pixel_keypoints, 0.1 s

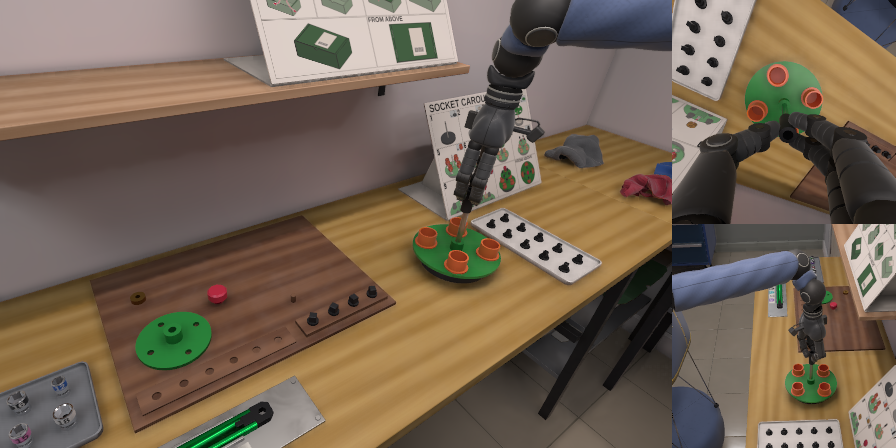R 275 -67 839, -11 83 54, -51 42 -75, 9, tips 0 -15 176, 15 15 178, -15 16 178. Base. Camera 574, 6 -83 -55

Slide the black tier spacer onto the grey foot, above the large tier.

R652369502635449498632455506t500510495i500492497m500490496 B500500500
